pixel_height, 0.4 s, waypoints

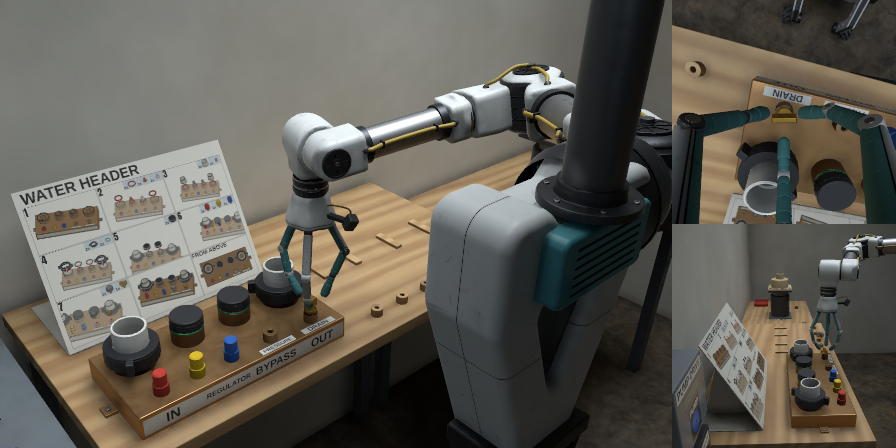R -35 687 1028, 0 100 -1, -91 0 -42, 38, tips 0 -25 200, 22 13 199, -22 12 200. Base. Camera 787, 1 47 88, 100 -1 0

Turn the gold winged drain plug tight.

R310293101501382500500t500500500i500500500m500499500 B500500500
